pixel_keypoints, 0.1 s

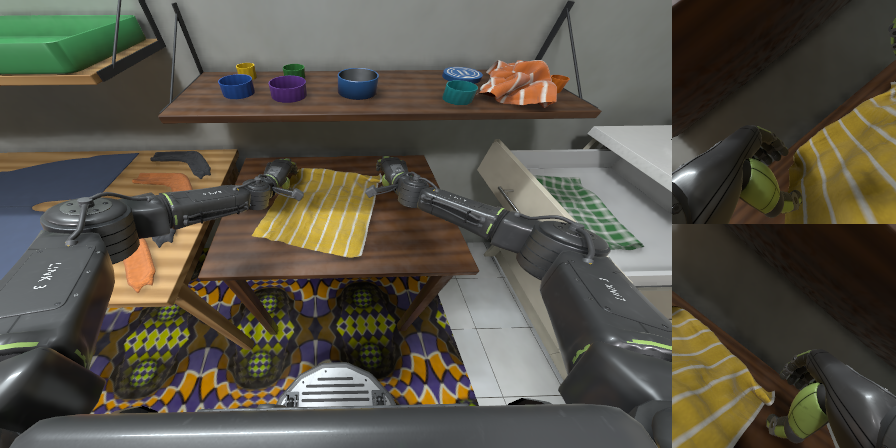R 157 -160 775, -7 11 99, -11 -99 11, 52, tips 15 13 124, 21 81 125, 4 81 125, -12 80 122, -28 83 109. L -153 -151 773, 11 12 99, -15 98 -11, 52, tips 15 -13 125, 21 -80 125, 4 -80 126, -13 -81 121, -28 -83 109. Base. Head -1 50. Camera 1328, 0 -64 -77

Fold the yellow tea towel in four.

R555410491545447492543412493t500500500i500500500m500499500r500501501l500500500 L442414491453446493456420492t500501500i500500500m500499500r500500500l500500500 B500500500
